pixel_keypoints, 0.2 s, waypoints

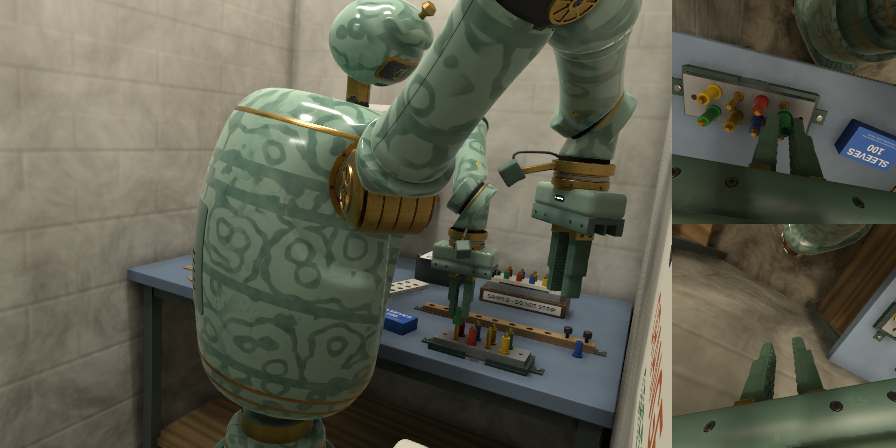R 281 74 656, -8 98 18, -20 -19 96, 19. L 229 160 987, -6 98 18, -85 -15 50, 12. Base. Camera 1203, 7 -98 -18

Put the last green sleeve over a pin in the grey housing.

R740445500 L627546503615637500626641506 B500500500
